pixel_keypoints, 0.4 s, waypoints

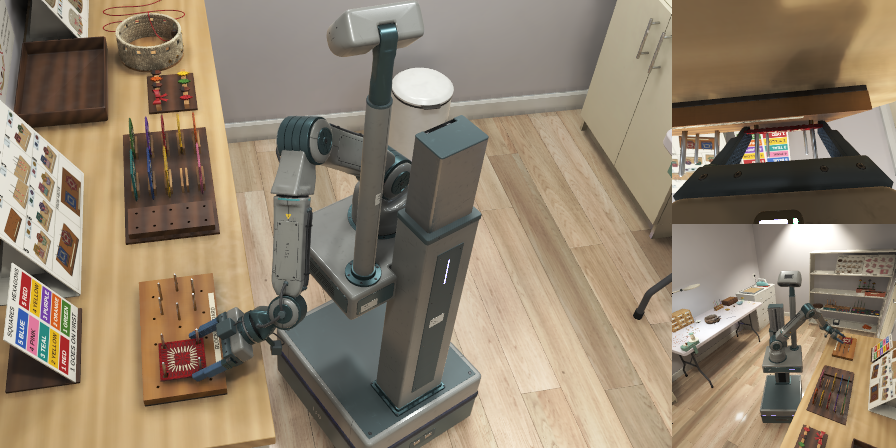R -293 278 1700, -87 45 21, 19 70 -68, 95. Base. Camera 1458, 4 -70 -71

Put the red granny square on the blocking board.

R409658500360658503364732497 B500500500
